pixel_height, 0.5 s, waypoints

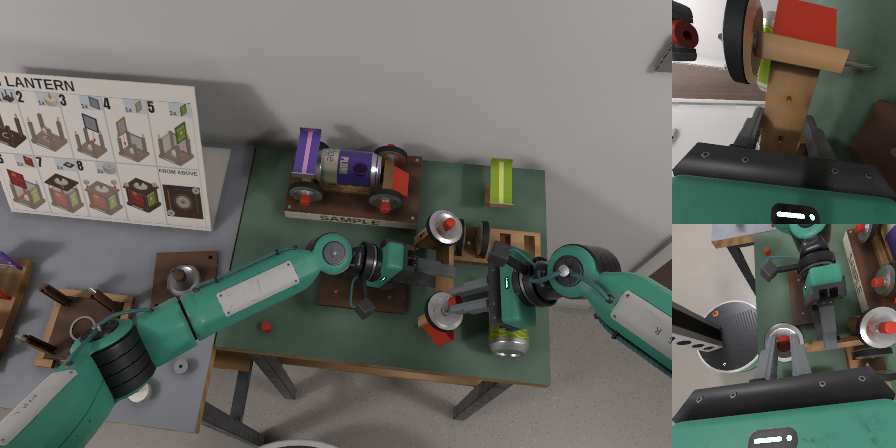R 155 886 274, -66 75 6, 8 -1 100, 17. L 143 987 350, 94 34 -8, -34 94 3, 51. Camera 1046, -4 91 42, 100 4 0

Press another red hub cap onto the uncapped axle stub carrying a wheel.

R457302155498500478483 L439275059500500500490
